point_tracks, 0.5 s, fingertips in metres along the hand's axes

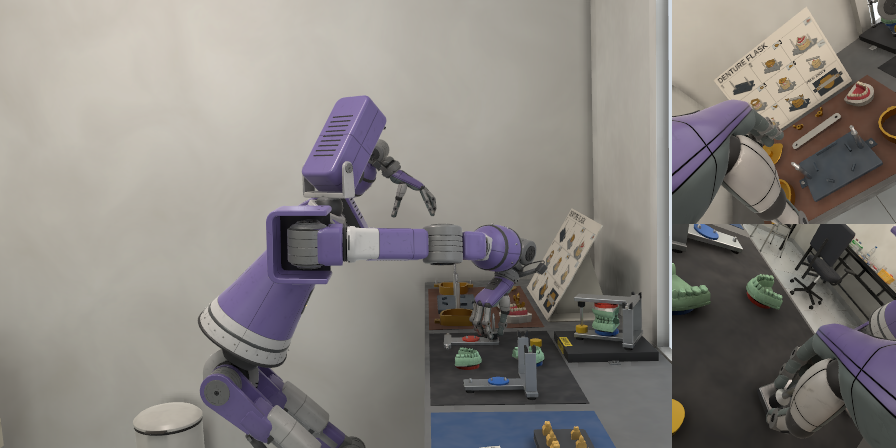R 402 274 1879, 5 99 13, -86 11 -50, 23, tips 15 28 124, 21 66 125, 4 66 125, -12 66 122. L 239 -34 2298, 6 99 13, -99 4 12, 96, tips 15 12 123, 21 -106 124, 4 -106 125, -13 -107 122. Base. Camera 558, -6 -99 -12
0: (492.2, 284.8, 1.864)
1: (499.7, 329.6, 1.890)
2: (487.1, 332.7, 1.869)
3 thumb: (0.015, 0.028, 0.124)
4 index: (0.021, 0.066, 0.125)
5 middle: (0.004, 0.066, 0.125)
6 ring: (-0.012, 0.066, 0.122)
10: (410.3, 173.2, 2.283)
11: (393.4, 212.7, 2.305)
12: (431.0, 211.0, 2.291)
13 thumb: (0.015, 0.012, 0.123)
14 index: (0.021, -0.106, 0.124)
15 middle: (0.004, -0.106, 0.125)
16 ring: (-0.013, -0.107, 0.122)
base: (0.000, 0.000, 0.000)

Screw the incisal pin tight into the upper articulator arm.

0: (492.7, 284.8, 1.864)
1: (499.0, 329.8, 1.888)
2: (489.5, 332.5, 1.870)
3 thumb: (0.015, 0.033, 0.124)
4 index: (0.021, 0.061, 0.125)
5 middle: (0.004, 0.061, 0.125)
6 ring: (-0.013, 0.060, 0.122)
